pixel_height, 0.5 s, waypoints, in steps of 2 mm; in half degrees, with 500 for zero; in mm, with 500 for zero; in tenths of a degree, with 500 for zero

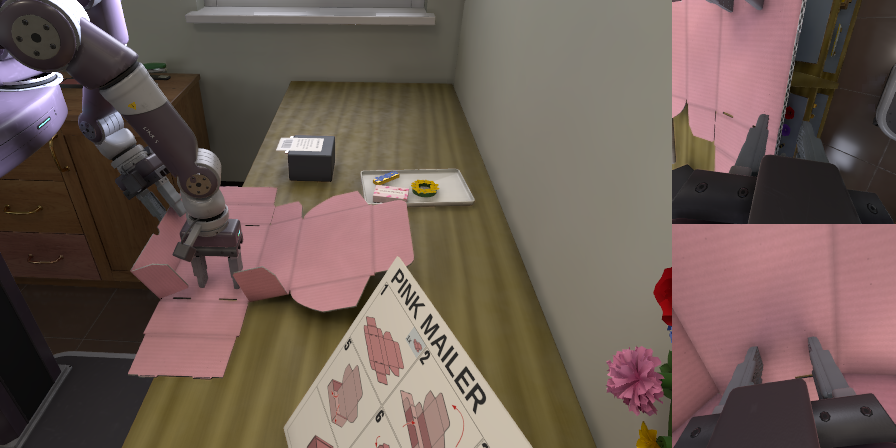R -219 588 674, 0 100 1, 100 0 -6, 55. L -346 551 838, 53 82 -22, -83 55 4, 36. Base. Camera 1383, 0 57 82, 100 1 0

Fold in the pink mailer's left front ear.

R219277399499501499501 L172213416500500501464 B500500500
